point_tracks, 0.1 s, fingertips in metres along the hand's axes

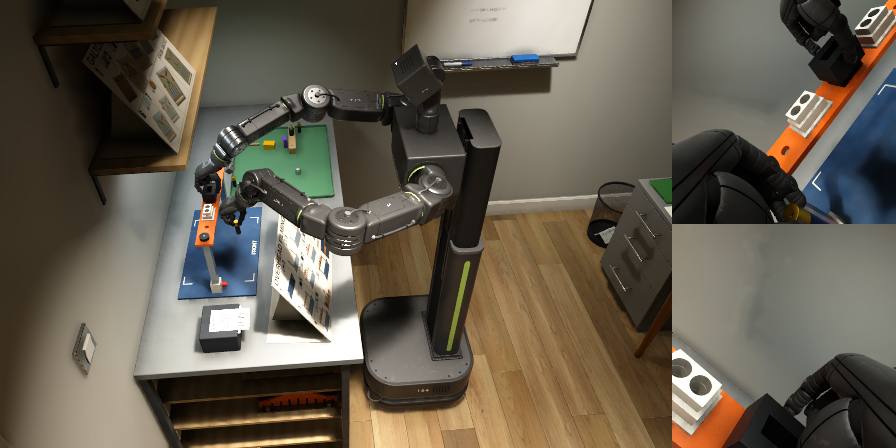R -398 -104 1725, 1 72 69, -100 4 -3, 23, tips 12 14 104, 12 61 105, 6 38 53, -8 36 47, -18 35 43. L -293 -6 1608, 2 72 69, 98 12 -16, 6, tips 13 -28 104, 21 -47 106, 5 -46 105, -9 -36 47, -19 -35 42. Base. Camera 1386, -2 -72 -69
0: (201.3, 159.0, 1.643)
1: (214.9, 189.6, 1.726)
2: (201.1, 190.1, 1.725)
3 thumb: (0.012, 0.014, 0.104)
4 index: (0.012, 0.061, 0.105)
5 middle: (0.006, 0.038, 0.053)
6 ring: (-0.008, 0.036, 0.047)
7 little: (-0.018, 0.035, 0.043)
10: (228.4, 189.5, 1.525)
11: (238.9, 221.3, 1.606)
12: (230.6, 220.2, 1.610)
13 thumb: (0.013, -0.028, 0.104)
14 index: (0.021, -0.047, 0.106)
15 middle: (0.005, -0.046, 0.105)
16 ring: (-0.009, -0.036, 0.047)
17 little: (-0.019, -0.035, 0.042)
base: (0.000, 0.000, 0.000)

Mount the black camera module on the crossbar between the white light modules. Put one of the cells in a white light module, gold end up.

0: (201.7, 161.1, 1.648)
1: (212.8, 191.6, 1.731)
2: (204.0, 191.9, 1.730)
3 thumb: (0.013, 0.028, 0.101)
4 index: (0.015, 0.047, 0.102)
5 middle: (0.006, 0.037, 0.053)
6 ring: (-0.008, 0.035, 0.047)
10: (228.4, 189.5, 1.525)
11: (238.0, 221.2, 1.607)
12: (231.4, 220.4, 1.610)
13 thumb: (0.013, -0.040, 0.100)
14 index: (0.018, -0.038, 0.102)
15 middle: (0.005, -0.041, 0.103)
17 little: (-0.018, -0.035, 0.042)
